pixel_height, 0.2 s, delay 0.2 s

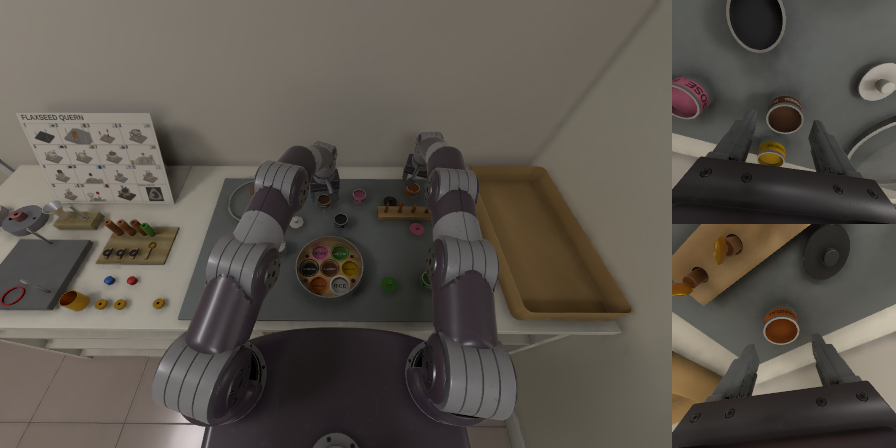R 288 704 682, 11 95 29, -93 0 37, 68. L -42 719 621, -3 98 18, -98 0 -18, 68. Base. Head 0 55. Camera 786, 0 82 57, 100 0 0

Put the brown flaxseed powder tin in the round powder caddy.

R415179082 L323199045 B500500500
